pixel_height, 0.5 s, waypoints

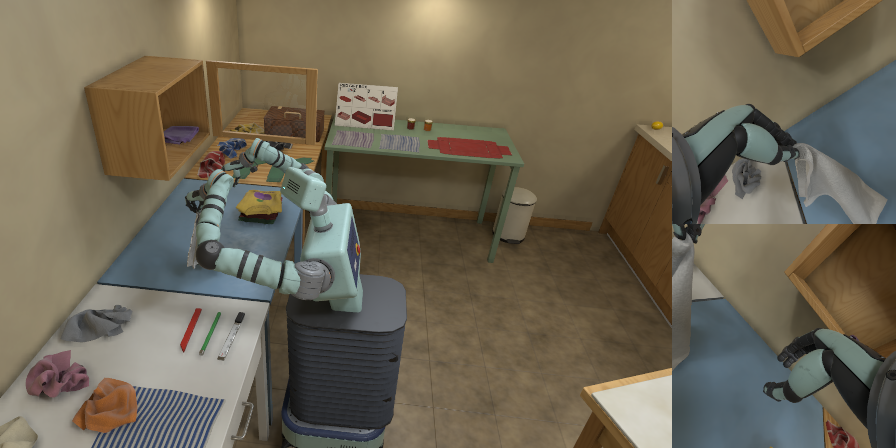R -398 926 1737, -21 98 1, -98 -21 2, 34, tips 13 16 104, 17 63 105, 4 63 105. L -472 920 1512, -11 95 28, 99 13 -6, 0, tips 13 -31 106, 18 -44 106, 7 -43 106. Base. Camera 1227, 3 54 84, 100 -5 0

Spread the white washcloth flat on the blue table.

R227182302500501500501t500501500i500501500m500500500 L190196363500500500500t503469485i498521490m497511494 B500500500
